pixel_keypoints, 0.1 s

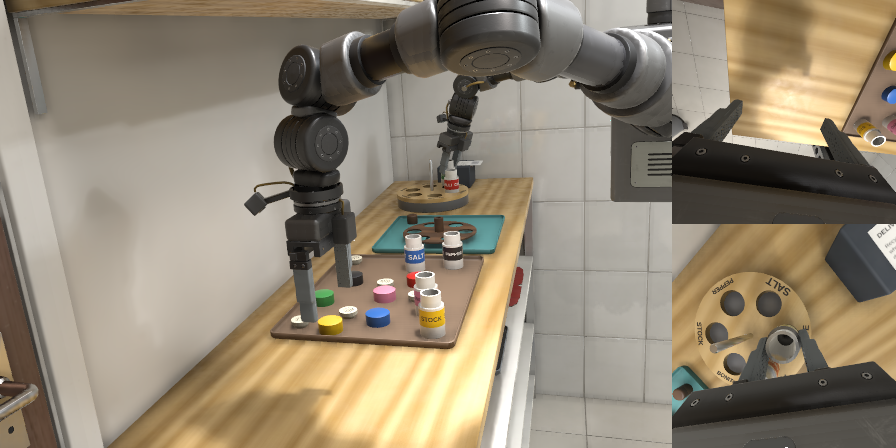R 352 -175 2015, -13 86 50, 74 -25 63, 41. L -11 96 872, 10 96 27, 39 -28 88, 110. Base. Camera 504, -10 -96 -27

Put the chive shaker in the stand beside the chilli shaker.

R619362500605418502615414498 L482476500 B500500500
